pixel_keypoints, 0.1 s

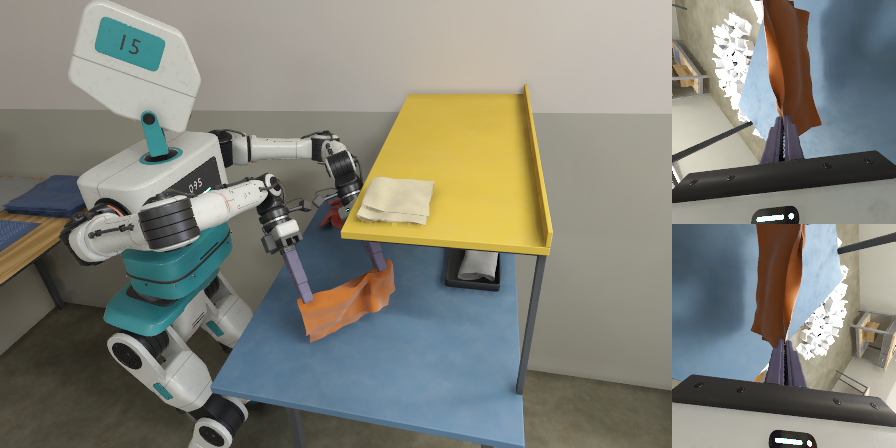R -66 162 1059, 37 93 -6, 33 -20 -92, 2. L 104 100 1135, 36 93 -6, -33 19 92, 3. Base. Camera 841, -9 -85 -52

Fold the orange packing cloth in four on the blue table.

R450532500468608497471607503 L524491500540562503546560497 B500500500
